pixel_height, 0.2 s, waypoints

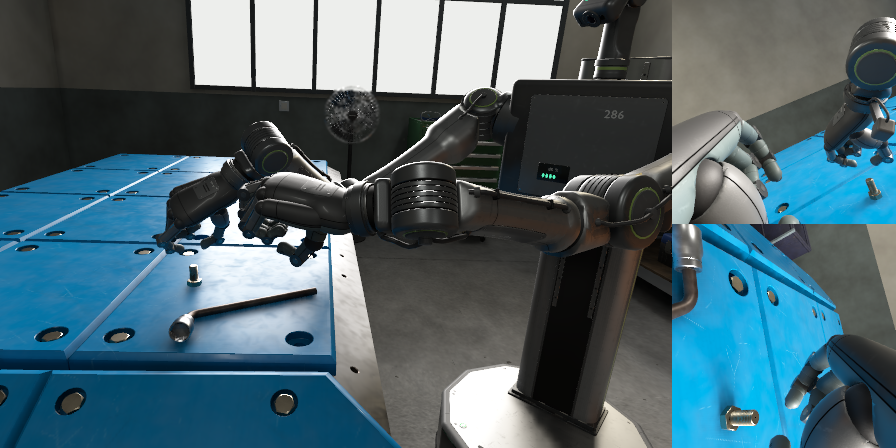R -264 301 780, -30 87 40, -80 0 -60, 16, tips 20 32 128, 20 79 129, 7 52 89, -12 48 79, -25 46 71. L -95 209 587, -53 76 38, 78 61 -13, 21, tips 20 -28 128, 20 -83 129, 7 -52 89, -12 -48 79, -25 -46 71. Camera 398, 1 29 96, 100 -4 0

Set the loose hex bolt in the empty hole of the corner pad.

R191249097500500500501t500500500i500500500m500500500r500500500l500500500 L263240189500500500501t500500500i500500499m500500500r500500500l501500500
